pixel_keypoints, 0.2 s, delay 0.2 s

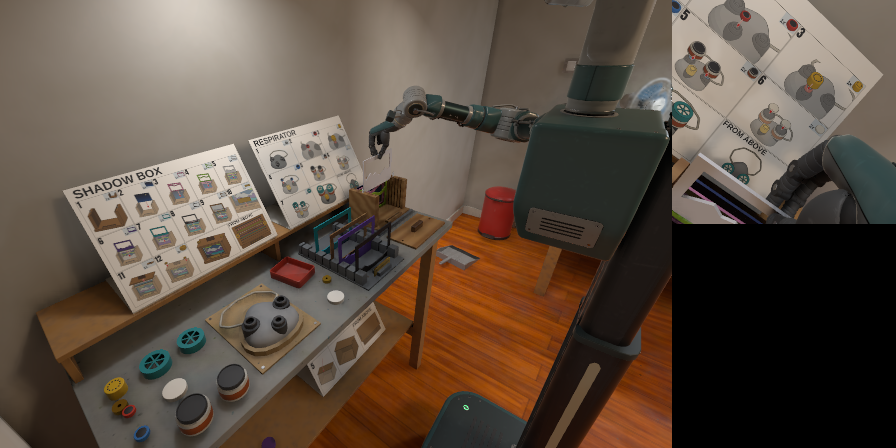R 150 -244 1132, -1 83 56, -76 -37 54, 0, tips 15 40 124, 24 54 125, 6 54 125, -10 42 56, -22 42 51. Base. Camera 1447, -4 -87 -50

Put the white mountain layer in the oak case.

R544350506543401505539399505t501514495i498493497m500493497r500499501l500500500
